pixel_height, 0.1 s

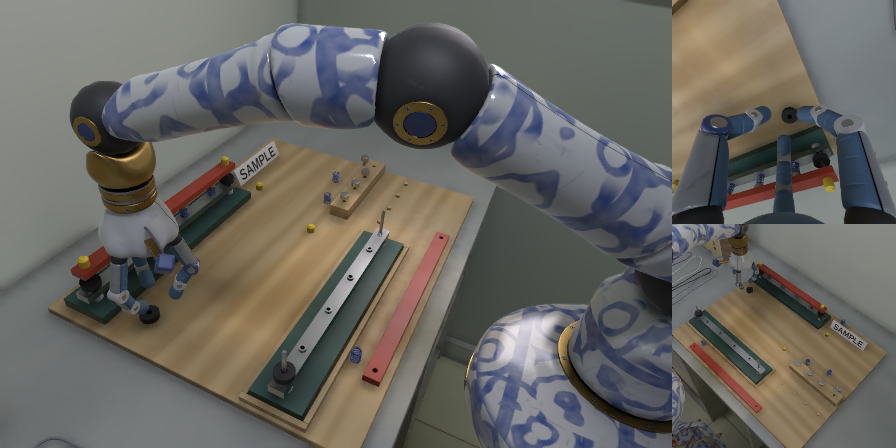R -216 481 461, 1 100 0, -99 1 -12, 36, tips 0 -26 147, 22 13 146, -22 13 146. Base. Camera 564, 4 61 79, 100 -6 0

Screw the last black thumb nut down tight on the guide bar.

R146291071500494501501t500500500i500500500m501500500 B500500500
